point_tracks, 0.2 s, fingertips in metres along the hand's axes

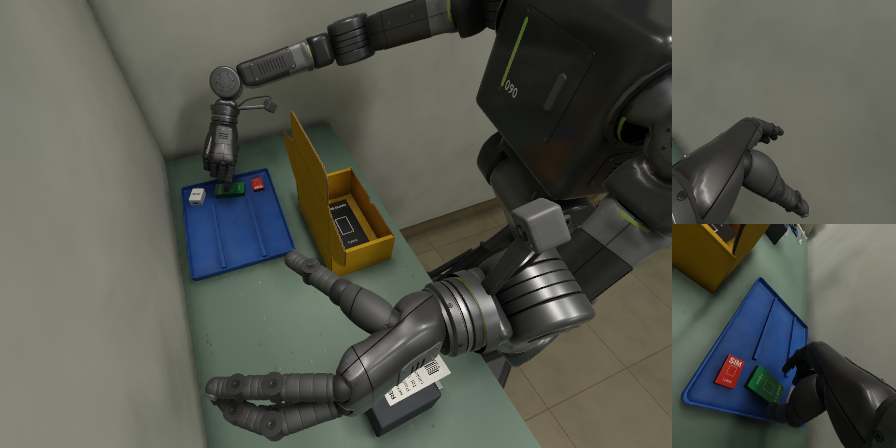R -273 -114 901, -26 63 73, 11 77 -63, 32, tips 15 14 124, 15 79 125, 6 44 75, -10 40 66, -22 39 59. L -56 76 285, -93 -25 28, 37 -72 59, 96, tips 15 12 123, 21 -106 124, 4 -106 125, -13 -107 122, -28 -104 102. Base. Camera 676, 0 -63 -77
0: (228.2, 139.0, 0.813)
1: (227.1, 170.4, 0.917)
2: (225.5, 184.7, 0.885)
3 thumb: (0.015, 0.014, 0.124)
4 index: (0.015, 0.079, 0.125)
5 middle: (0.006, 0.044, 0.075)
6 ring: (-0.010, 0.040, 0.066)
7 little: (-0.022, 0.039, 0.059)
10: (414.1, 373.7, 0.251)
11: (296.1, 261.5, 0.319)
12: (224.5, 391.6, 0.251)
13 thumb: (0.015, 0.012, 0.123)
14 index: (0.021, -0.106, 0.124)
15 middle: (0.004, -0.106, 0.125)
16 ring: (-0.013, -0.107, 0.122)
17 little: (-0.028, -0.104, 0.102)
base: (0.000, 0.000, 0.000)

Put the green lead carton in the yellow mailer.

0: (229.1, 143.5, 0.822)
1: (227.9, 174.1, 0.926)
2: (226.4, 188.5, 0.894)
3 thumb: (0.015, 0.015, 0.124)
7 little: (-0.021, 0.039, 0.059)
10: (413.9, 373.8, 0.251)
11: (296.0, 261.5, 0.319)
12: (224.3, 391.6, 0.251)
